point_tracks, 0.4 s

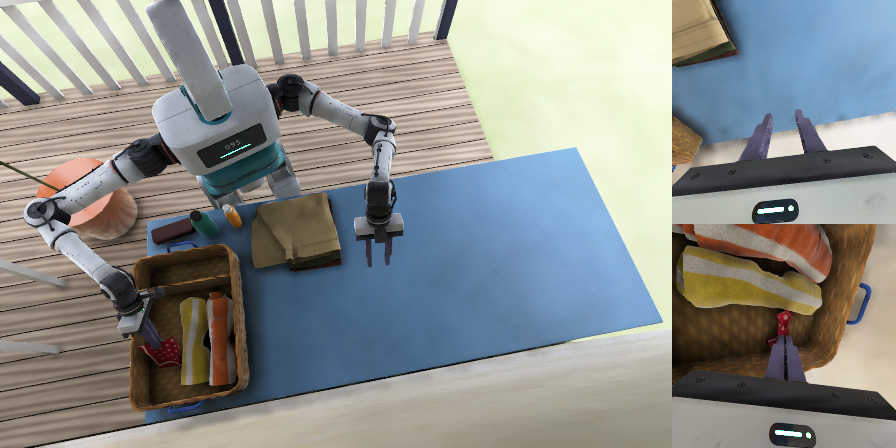R -553 367 1143, 11 79 60, 13 59 -80, 2. L 127 111 1115, 7 73 68, 99 -11 1, 42. Base. Camera 1296, -3 -37 -93
0: (138.5, 317.3, 1.071)
1: (156.2, 339.1, 1.152)
2: (154.4, 345.1, 1.135)
10: (377.4, 231.3, 1.033)
11: (387.4, 258.7, 1.116)
12: (367.0, 261.0, 1.115)
base: (0.000, 0.000, 0.000)

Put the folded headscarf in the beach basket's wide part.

0: (138.5, 308.3, 1.081)
1: (156.4, 329.1, 1.166)
2: (155.0, 334.6, 1.151)
